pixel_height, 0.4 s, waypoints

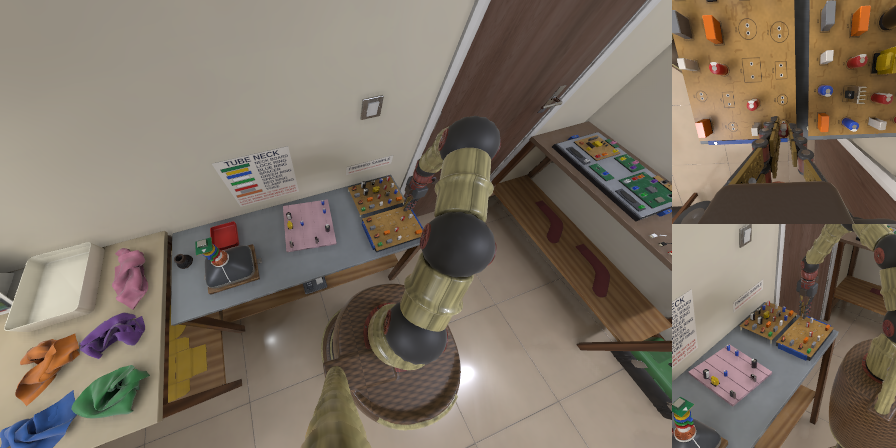R 355 936 620, 0 100 0, -32 0 95, 13. Camera 1002, 0 88 48, 100 0 0

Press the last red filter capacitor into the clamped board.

R406206054500500500487
